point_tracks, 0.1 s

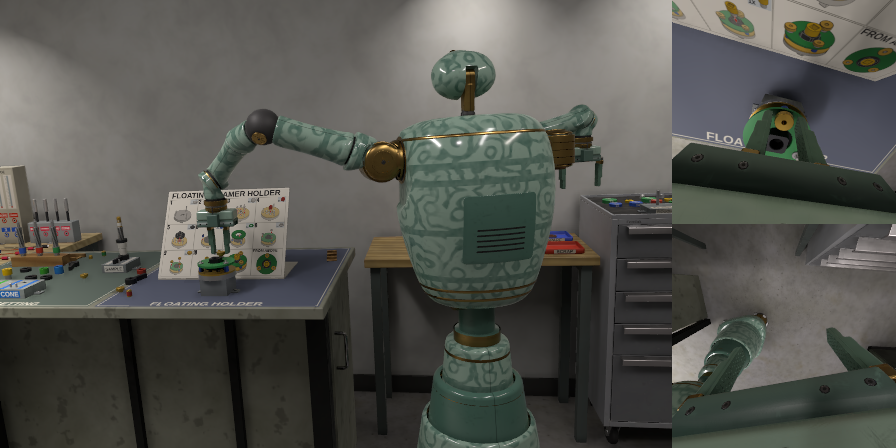R 799 -132 1869, 6 98 20, 99 -8 11, 110. L -345 77 1708, 6 98 19, 99 -3 -14, 31. Base. Camera 511, -6 -98 -20
0: (580.2, 145.9, 1.845)
1: (560.4, 184.2, 1.861)
2: (597.8, 181.3, 1.876)
10: (215.6, 209.1, 1.685)
11: (227.8, 248.4, 1.704)
12: (211.3, 248.8, 1.712)
base: (0.000, 0.000, 0.000)

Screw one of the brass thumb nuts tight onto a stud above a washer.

0: (580.2, 145.8, 1.845)
1: (560.4, 184.2, 1.861)
2: (597.8, 181.3, 1.876)
10: (215.6, 209.3, 1.684)
11: (222.9, 248.7, 1.706)
12: (216.3, 248.9, 1.709)
